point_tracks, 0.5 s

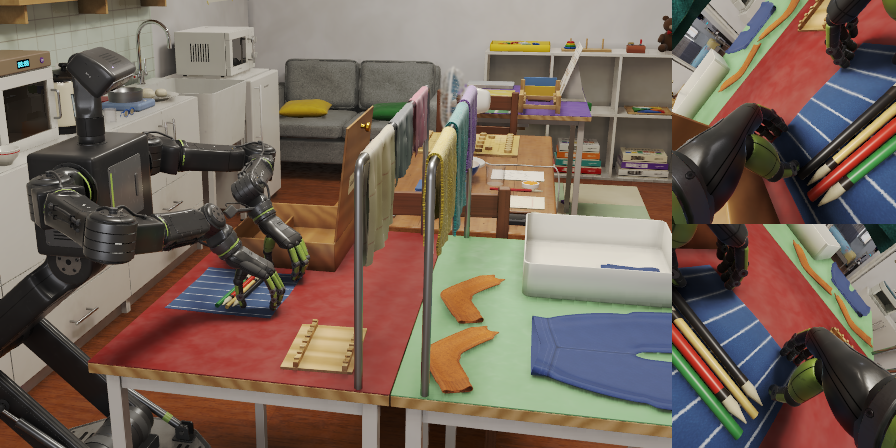R -174 175 1869, 0 96 30, 100 -2 7, 50, tips 15 14 124, 21 79 125, 4 79 125, -13 80 122, -27 82 110. L -129 120 2038, 2 95 31, -87 -14 47, 50, tips 15 -14 124, 21 -80 125, 4 -80 125, -13 -80 122, -28 -82 109. Base. Camera 1527, -1 -95 -30
0: (255.6, 250.4, 1.833)
1: (241.4, 301.5, 1.866)
2: (272.8, 300.6, 1.871)
3: (0.015, 0.014, 0.124)
4: (0.021, 0.079, 0.125)
5: (0.004, 0.079, 0.125)
6: (-0.013, 0.080, 0.122)
7: (-0.027, 0.082, 0.110)
10: (280.4, 225.4, 2.001)
11: (270.2, 269.7, 2.054)
12: (294.4, 274.4, 2.021)
13: (0.015, -0.014, 0.124)
14: (0.021, -0.080, 0.125)
15: (0.004, -0.080, 0.125)
16: (-0.013, -0.080, 0.122)
17: (-0.028, -0.082, 0.109)
base: (0.000, 0.000, 0.000)

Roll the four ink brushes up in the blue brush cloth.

0: (255.5, 253.1, 1.835)
1: (241.3, 304.2, 1.868)
2: (272.7, 303.2, 1.873)
6: (-0.013, 0.080, 0.121)
7: (-0.028, 0.082, 0.110)
10: (280.6, 227.7, 2.002)
11: (270.3, 271.9, 2.056)
12: (294.7, 276.8, 2.023)
14: (0.021, -0.080, 0.126)
16: (-0.013, -0.079, 0.122)
17: (-0.027, -0.081, 0.109)
